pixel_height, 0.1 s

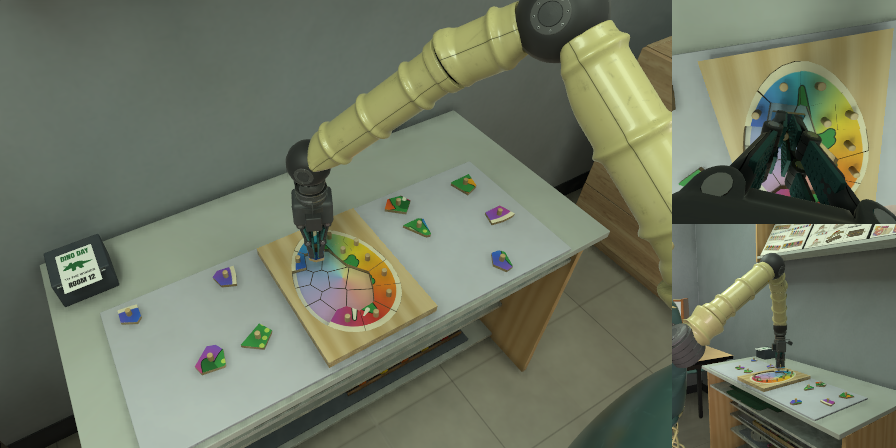R -61 862 769, 1 100 0, 100 -1 8, 6. Camera 944, -1 72 69, 100 2 0

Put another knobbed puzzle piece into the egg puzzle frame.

R312247073501497501501
